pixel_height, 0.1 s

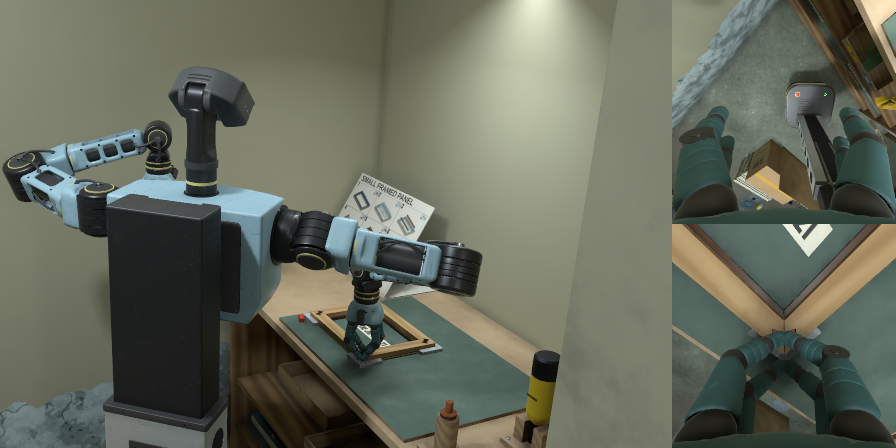R 113 844 1662, 1 100 2, 95 -1 -30, 0, tips 19 -5 130, 19 5 130, -19 6 131, -19 -4 131. L -399 606 1811, 0 100 0, 96 0 -26, 112, tips 19 66 131, 19 -66 131, -19 -66 131, -19 66 131. Base. Camera 886, 2 30 95, 100 -6 0

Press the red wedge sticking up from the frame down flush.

R362352038497500501500t500509495i500482490m500483490r500517490 L159224280500500500500 B500500500
